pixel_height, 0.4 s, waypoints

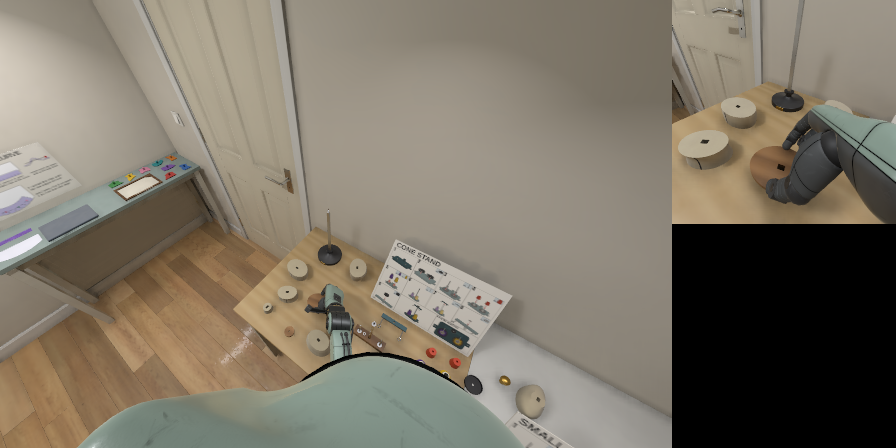R -67 941 416, -45 88 17, 34 0 94, 36, tips 20 18 148, 20 93 150, 8 52 78, -13 49 71. Base. Head 28 48. Camera 991, 0 74 67, 100 0 0

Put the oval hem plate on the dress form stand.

R319299058500500500486t500512498i501488498m500502498r500501497 B500500500
